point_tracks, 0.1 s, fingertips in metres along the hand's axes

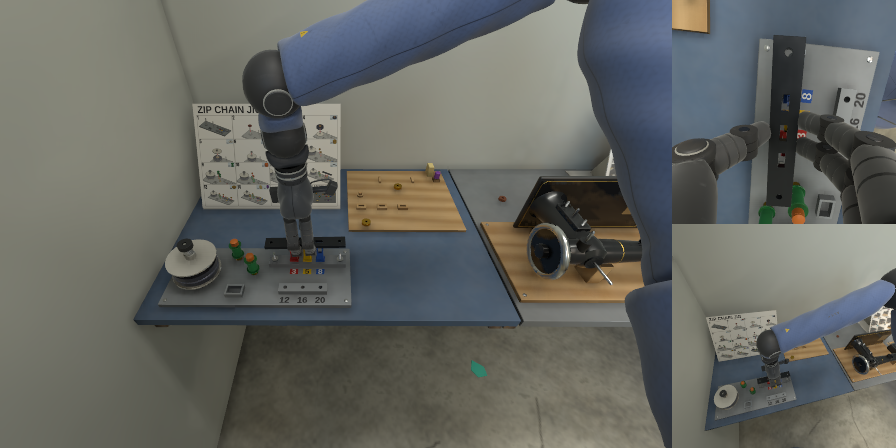R -73 37 698, 6 72 69, 4 69 -72, 25, tips 0 -25 176, 15 23 178, -15 23 178. Base. Head -5 43. Camera 593, 0 -73 -68
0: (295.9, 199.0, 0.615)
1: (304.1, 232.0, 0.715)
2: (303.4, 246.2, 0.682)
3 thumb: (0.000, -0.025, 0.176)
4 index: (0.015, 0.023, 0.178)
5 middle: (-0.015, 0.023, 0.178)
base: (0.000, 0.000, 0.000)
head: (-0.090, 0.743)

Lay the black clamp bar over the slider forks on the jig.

0: (296.5, 201.7, 0.616)
1: (304.7, 236.8, 0.709)
2: (303.7, 246.4, 0.687)
3 thumb: (0.000, -0.014, 0.173)
4 index: (0.015, 0.015, 0.175)
5 middle: (-0.015, 0.014, 0.175)
head: (-0.090, 0.746)
